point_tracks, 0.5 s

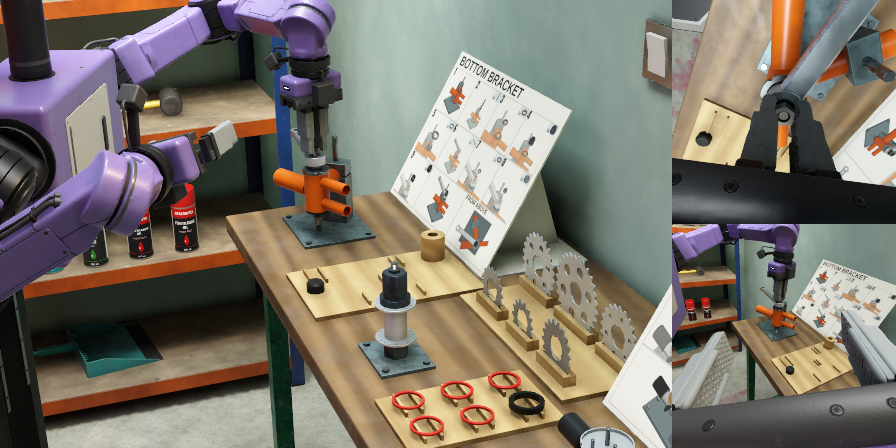R -179 -98 1373, 26 -32 91, 92 -21 -34, 94. L -38 -136 1907, 4 92 39, 81 -25 52, 16. Camera 1645, -4 -92 -38
0: (148.4, 169.7, 1.264)
1: (148.8, 153.8, 1.392)
2: (230.1, 132.0, 1.354)
10: (309.4, 74.3, 1.860)
11: (321.5, 140.6, 1.916)
12: (304.1, 145.2, 1.897)

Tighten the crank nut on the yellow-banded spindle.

0: (148.0, 169.8, 1.264)
1: (148.6, 153.9, 1.392)
2: (229.9, 132.1, 1.354)
10: (309.5, 74.4, 1.861)
11: (318.7, 142.6, 1.907)
12: (307.0, 143.3, 1.906)
